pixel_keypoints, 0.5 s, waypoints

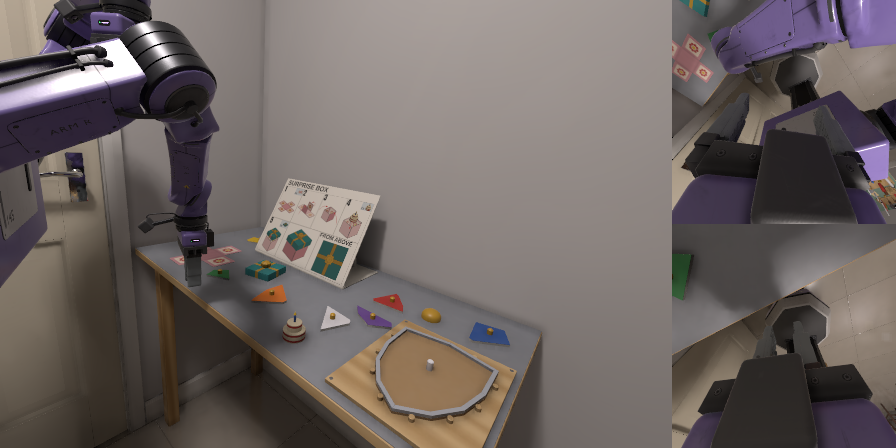R -338 128 732, -8 97 24, 54 24 -81, 28. L -348 -205 531, -8 97 24, -9 23 -97, 94. Base. Camera 399, 8 -97 -24

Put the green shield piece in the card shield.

R356506500 L292204501271313501320327501 B527501541
